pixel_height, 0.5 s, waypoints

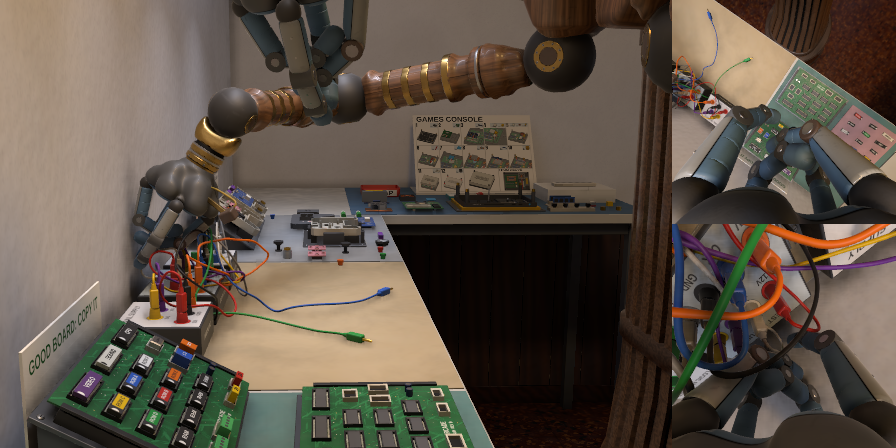R -321 286 1263, -54 84 -8, -83 -54 -13, 0, tips 0 22 146, 20 0 179, 0 -23 104, -20 0 179. L -12 19 810, 21 93 31, 97 -15 -20, 0, tips 0 -20 150, 20 0 179, 0 24 107, -20 0 179. Base. Camera 383, 0 18 98, 100 0 0

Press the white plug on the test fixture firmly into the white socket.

R144256095500500496500t500504495i500500499m500499502r500500500 L323100363t500494491i500500500m500501507r500500499 B500500500
